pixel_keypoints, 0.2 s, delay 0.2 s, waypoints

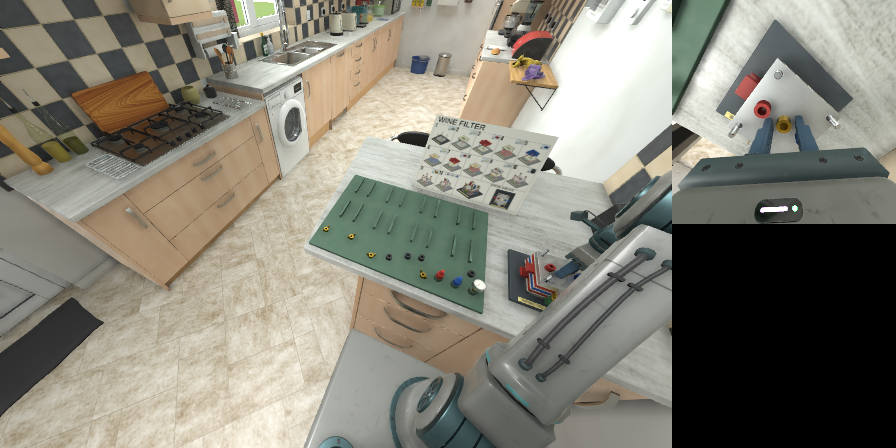R 655 135 636, 1 66 76, 94 -26 21, 31. Base. Camera 669, 0 -65 -76

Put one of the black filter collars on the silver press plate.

R774524460727567467740558467 B500500500
